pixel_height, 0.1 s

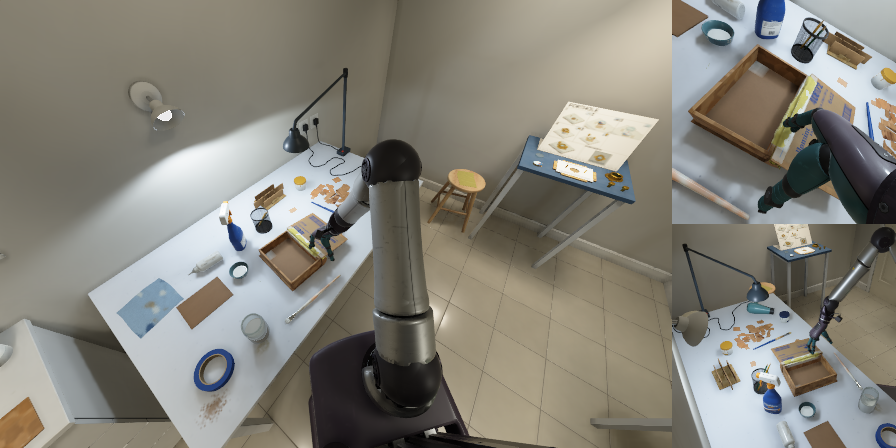R -57 754 504, 1 96 -29, -73 20 65, 96, tips 15 -13 123, 24 105 124, 6 106 125, -10 40 66, -21 39 59. Base. Camera 849, 0 76 65, 100 0 0

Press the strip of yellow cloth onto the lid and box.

R319249099t500500500i500500500m500500500r500500500l500500500 B500500500
